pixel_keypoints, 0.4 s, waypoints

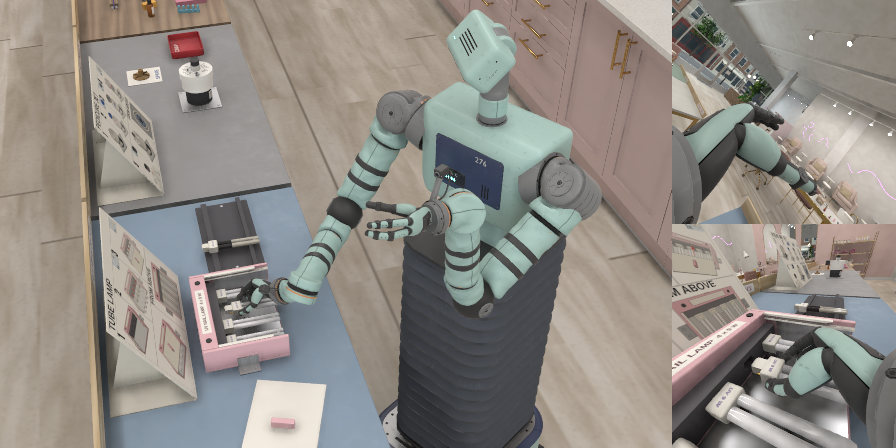R -234 201 2098, -69 67 28, -28 -60 75, 16, tips 12 20 104, 13 59 105, 6 37 55. L 63 -13 1514, -99 -11 -3, 2 -43 90, 81, tips 13 10 103, 18 -89 104, 3 -89 105. Base. Camera 1514, -2 -77 -63

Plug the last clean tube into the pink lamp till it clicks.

R437571496406623501405614496t501516496i502485496m500500499 L601498500534470500535505500 B500500500
